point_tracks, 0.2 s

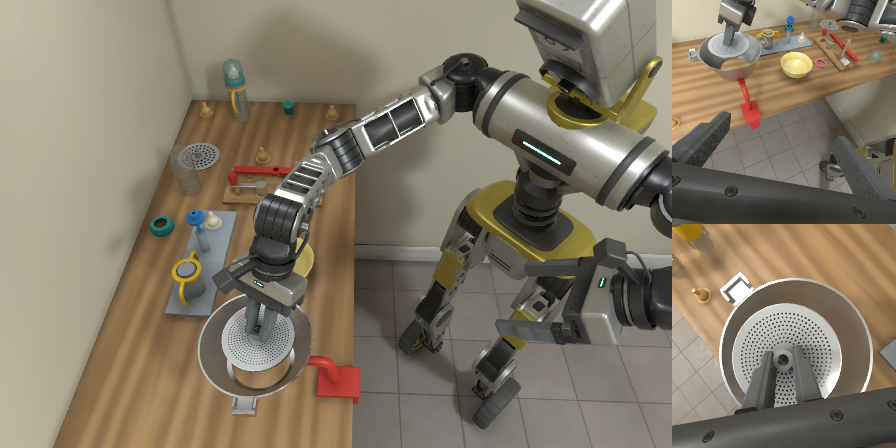R -125 171 742, -22 85 47, -86 -40 32, 18. L 254 100 629, -68 10 73, 56 -57 60, 110. Camera 896, 1 -64 -77
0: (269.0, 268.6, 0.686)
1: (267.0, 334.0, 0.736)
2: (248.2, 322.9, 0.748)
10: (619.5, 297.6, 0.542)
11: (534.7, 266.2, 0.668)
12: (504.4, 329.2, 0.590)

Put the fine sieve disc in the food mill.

0: (268.5, 278.5, 0.710)
1: (262.2, 338.5, 0.764)
2: (252.6, 332.8, 0.770)
10: (619.4, 297.2, 0.542)
11: (534.6, 265.9, 0.669)
12: (504.4, 328.8, 0.590)
